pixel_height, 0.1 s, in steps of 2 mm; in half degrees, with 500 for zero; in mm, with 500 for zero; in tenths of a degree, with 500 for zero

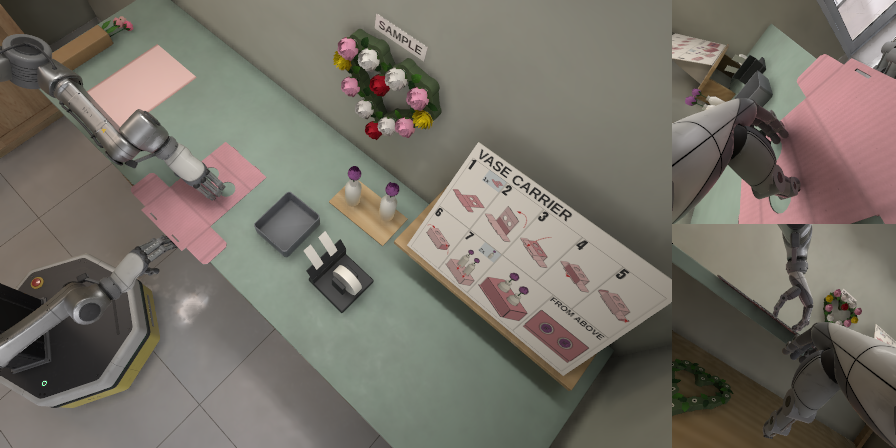R -499 1200 432, 45 75 48, 52 -66 55, 100, tips 9 -7 133, 25 109 136, 6 109 135, -11 110 131. L -370 1106 602, 15 98 13, -78 4 62, 61, tips 12 -13 134, 25 -90 135, 6 -90 135, -11 -93 131. Base. Camera 1930, 0 91 40, 100 0 0

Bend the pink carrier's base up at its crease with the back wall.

R160254365500500500501t500500500i500500500m500501500r500501500 L198189412490505511504t500502500i500498500m500499500r500500500 B500500500
